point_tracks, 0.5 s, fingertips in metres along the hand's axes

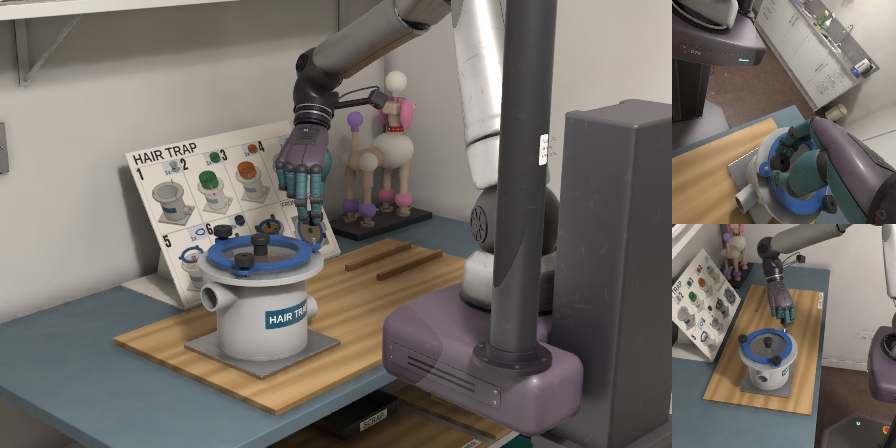R -35 -18 1607, 0 96 30, -21 29 -93, 22, tips 15 28 124, 24 64 125, 6 66 125, -10 42 56, -22 41 51. Base. Camera 685, 0 -96 -29
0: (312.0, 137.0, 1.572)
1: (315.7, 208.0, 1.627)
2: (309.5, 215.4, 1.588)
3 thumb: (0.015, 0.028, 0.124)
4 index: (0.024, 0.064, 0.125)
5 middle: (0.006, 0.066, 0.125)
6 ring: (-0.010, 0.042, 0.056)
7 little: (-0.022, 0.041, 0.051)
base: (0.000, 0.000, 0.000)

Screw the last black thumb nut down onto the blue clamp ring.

0: (312.2, 137.3, 1.572)
1: (314.3, 209.6, 1.620)
2: (310.4, 214.4, 1.595)
3 thumb: (0.016, 0.039, 0.122)
4 index: (0.023, 0.057, 0.123)
5 middle: (0.006, 0.061, 0.123)
7 little: (-0.021, 0.041, 0.052)
